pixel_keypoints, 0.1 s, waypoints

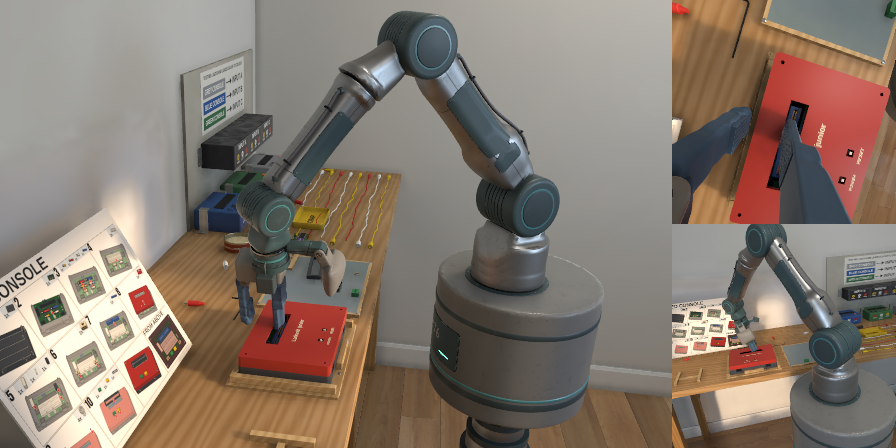R -114 177 1252, 1 82 58, 99 8 -13, 41. Base. Camera 660, 4 -94 -35

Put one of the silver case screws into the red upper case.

R434554495423626496454631496 B500500500
